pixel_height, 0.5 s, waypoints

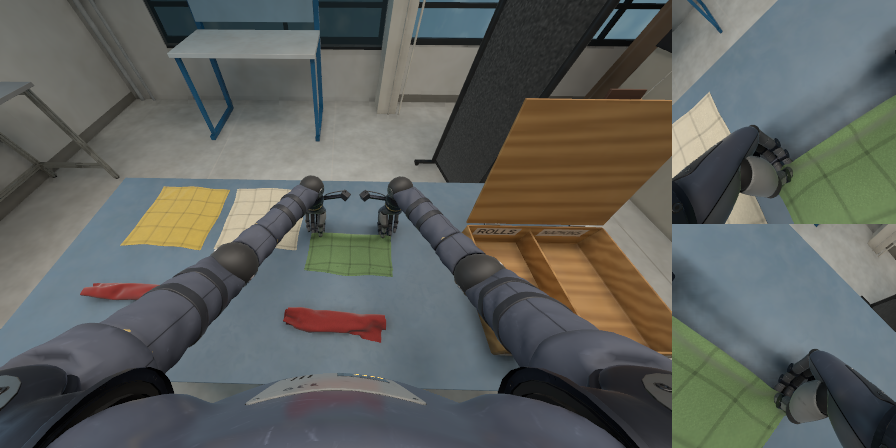R 173 694 452, -1 85 -53, 1 53 85, 0, tips 16 42 123, 22 56 125, 3 56 125, -12 50 121, -28 52 110. L -58 694 454, -1 85 -53, -1 -53 -85, 0, tips 16 -45 122, 22 -57 125, 4 -55 124, -12 -52 122, -27 -54 109. Base. Head 0 54. Camera 715, 0 81 58, 100 0 0

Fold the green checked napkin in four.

R382232023500500500501t499495500i499504500m500505499r500508500l500509500 L319231023501500499502t499508501i499498500m500494501r500490500l499493500 B501500500 E500500
